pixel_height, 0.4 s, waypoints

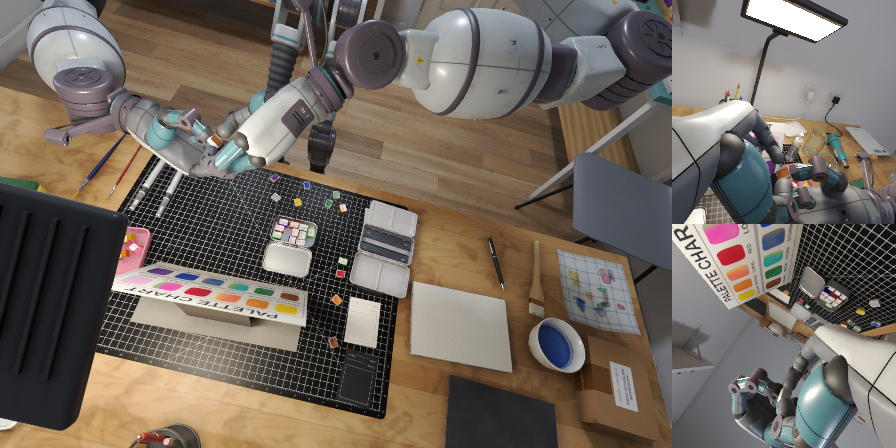R -108 394 338, 73 -64 -23, 61 77 -21, 4, tips 24 41 133, 27 74 135, 9 56 79. L -114 402 333, -75 64 16, 21 0 98, 11, tips 24 -36 133, 26 -80 135, 9 -54 92. Base. Camera 654, 15 87 47, 99 -17 0

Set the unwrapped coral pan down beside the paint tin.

R218138260500500500496t501506498i501494497m500500500 L214144252500500500491t500495500i501508500m500500500 B500500500
